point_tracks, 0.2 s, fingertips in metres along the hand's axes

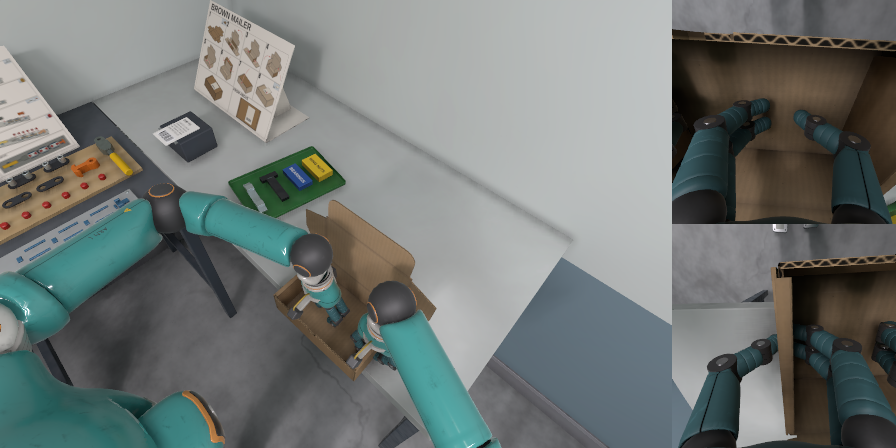R 78 264 725, -3 61 80, -74 -55 39, 3, tips 0 -9 141, 12 11 144, -12 11 144. L -22 187 787, 8 58 81, -73 -52 44, 25, tips 0 19 144, 12 -23 146, -12 -22 146. Base. Camera 759, 2 -61 -80
0: (380.9, 330.9, 0.629)
1: (377.5, 356.1, 0.720)
2: (368.9, 348.4, 0.729)
3 thumb: (0.000, -0.009, 0.141)
4 index: (0.012, 0.011, 0.144)
5 middle: (-0.012, 0.011, 0.144)
10: (318.6, 283.7, 0.689)
11: (317.7, 301.1, 0.796)
12: (332.3, 313.8, 0.777)
13 thumb: (0.000, 0.019, 0.144)
14 index: (0.012, -0.023, 0.146)
15 middle: (-0.012, -0.022, 0.146)
base: (0.000, 0.000, 0.000)

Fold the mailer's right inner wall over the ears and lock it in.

0: (379.3, 329.8, 0.635)
1: (375.5, 354.9, 0.726)
2: (368.0, 348.2, 0.734)
3 thumb: (0.000, 0.009, 0.132)
4 index: (0.012, -0.004, 0.138)
5 middle: (-0.012, -0.003, 0.138)
10: (317.8, 285.4, 0.696)
11: (316.1, 302.3, 0.804)
12: (331.5, 315.8, 0.783)
13 thumb: (0.000, 0.023, 0.145)
14 index: (0.012, -0.022, 0.147)
